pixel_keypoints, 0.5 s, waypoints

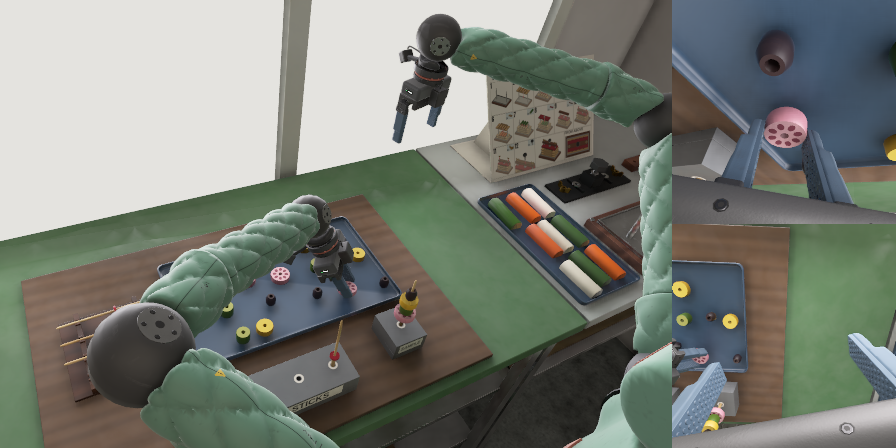R 177 -213 1168, -12 73 67, 72 -40 56, 110. L 26 136 1168, 38 72 58, 14 -66 74, 35. Base. Camera 1809, 12 -73 -67

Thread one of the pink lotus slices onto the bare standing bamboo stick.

R590283499 L484513407508562413506587414 B500500500
